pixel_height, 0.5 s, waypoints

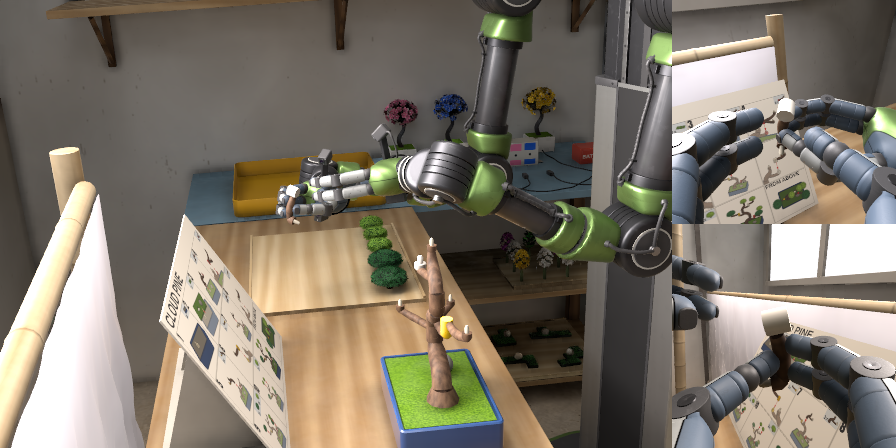R -100 448 1317, -44 -15 -89, -88 -14 46, 4, tips 0 -12 144, 12 9 146, -12 9 146. L -42 407 1290, -93 19 30, 33 17 93, 30, tips 0 24 145, 12 -23 147, -12 -23 147. Base. Camera 734, -2 34 94, 100 6 0

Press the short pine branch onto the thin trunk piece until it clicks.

R292206286500500500496t500510495i500491496m500491496 L303188319500500500499t500498500i500503500m500502500 B500500500
